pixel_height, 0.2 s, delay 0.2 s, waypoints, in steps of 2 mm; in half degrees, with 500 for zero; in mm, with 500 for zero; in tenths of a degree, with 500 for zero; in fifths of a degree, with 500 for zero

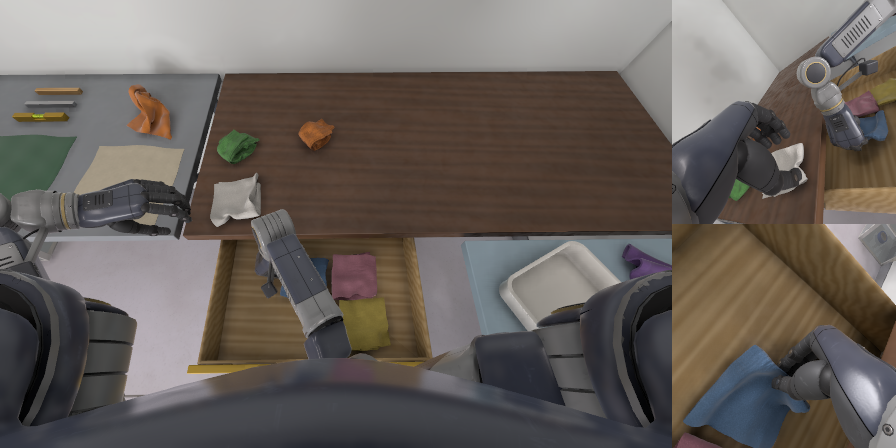R -126 704 209, 45 89 1, -89 45 0, 0, tips 15 39 126, 20 54 126, 4 50 127, -12 47 122, -28 49 109. L -317 480 244, 41 90 16, -84 43 -34, 43, tips 15 -18 124, 21 -76 125, 4 -75 125, -12 -76 121, -28 -77 109. Base. Head 0 63. Camera 1413, 0 89 45, 100 0 0

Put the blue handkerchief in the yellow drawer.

R286273353500500498500t502523491i500486494m501491495r500500500l500500500 L173222466500500501501t500500500i500499500m500499500r500500500l500500500 B500500500 E500500
